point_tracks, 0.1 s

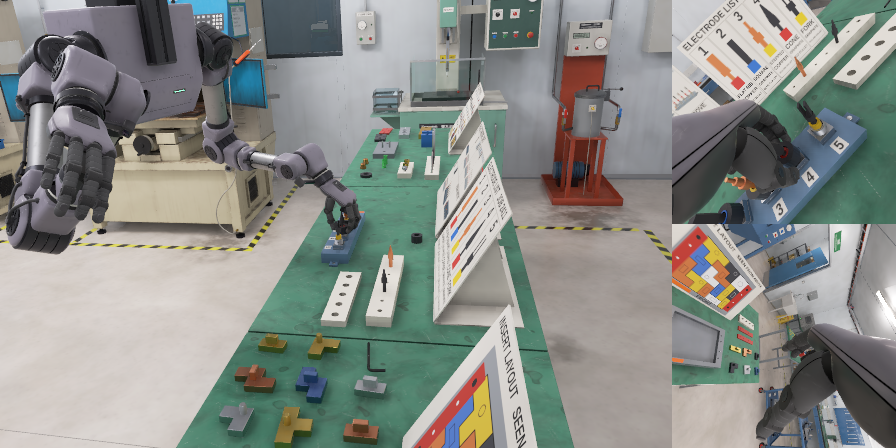R -336 -19 690, -23 96 -15, 68 5 -73, 96, tips 15 -12 123, 26 105 124, 5 106 125, -16 106 122, -40 102 103. L 17 9 1568, 5 93 37, -90 -13 42, 34, tips 15 -21 124, 23 -71 125, 5 -70 125, -12 -43 56, -28 -40 51. Base. Camera 666, -6 -92 -38
0: (101.8, 121.6, 0.708)
1: (60.2, 207.3, 0.733)
2: (89.5, 210.0, 0.648)
3: (0.015, -0.012, 0.123)
4: (0.026, 0.105, 0.124)
5: (0.005, 0.106, 0.125)
6: (-0.016, 0.106, 0.122)
7: (-0.040, 0.102, 0.103)
10: (339.1, 186.9, 1.523)
11: (332.6, 224.9, 1.579)
12: (349.2, 227.2, 1.556)
13: (0.015, -0.021, 0.124)
14: (0.023, -0.071, 0.125)
15: (0.005, -0.070, 0.125)
16: (-0.012, -0.043, 0.056)
17: (-0.028, -0.040, 0.051)
base: (0.000, 0.000, 0.000)

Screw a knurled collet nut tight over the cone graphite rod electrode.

0: (101.8, 121.5, 0.708)
1: (60.1, 207.2, 0.732)
2: (89.4, 209.9, 0.647)
10: (338.7, 186.8, 1.521)
11: (332.8, 225.8, 1.570)
12: (349.0, 225.9, 1.563)
13: (0.015, -0.026, 0.124)
14: (0.022, -0.071, 0.125)
15: (0.005, -0.069, 0.125)
16: (-0.011, -0.040, 0.066)
17: (-0.027, -0.037, 0.060)
